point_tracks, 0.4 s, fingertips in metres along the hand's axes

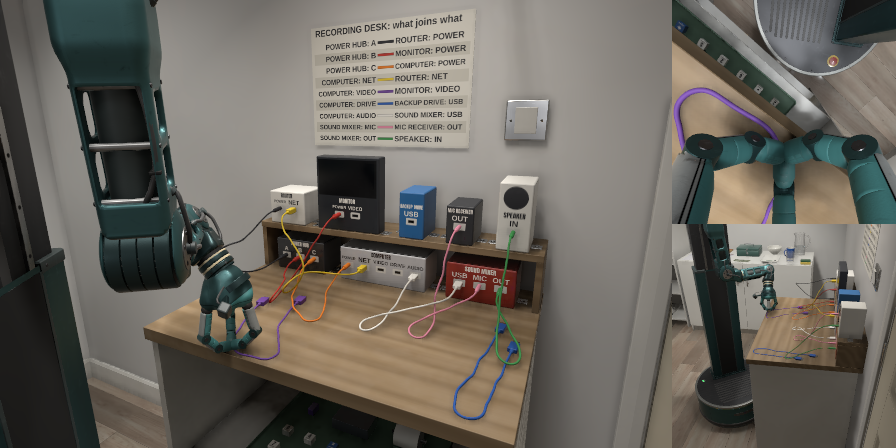R -194 231 809, 2 97 26, -95 -6 30, 0, tips 0 -6 137, 5 3 138, -6 3 137. Base. Camera 430, -2 -97 -26
0: (225.0, 287.5, 0.778)
1: (235.5, 348.1, 0.806)
2: (226.1, 346.6, 0.812)
3 thumb: (0.000, -0.006, 0.137)
4 index: (0.005, 0.003, 0.138)
5 middle: (-0.006, 0.003, 0.137)
base: (0.000, 0.000, 0.000)

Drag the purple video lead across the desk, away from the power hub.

0: (250.7, 294.3, 0.748)
1: (263.4, 356.5, 0.777)
2: (248.1, 355.8, 0.781)
3 thumb: (0.000, 0.007, 0.126)
4 index: (-0.014, -0.008, 0.119)
5 middle: (0.013, -0.008, 0.120)
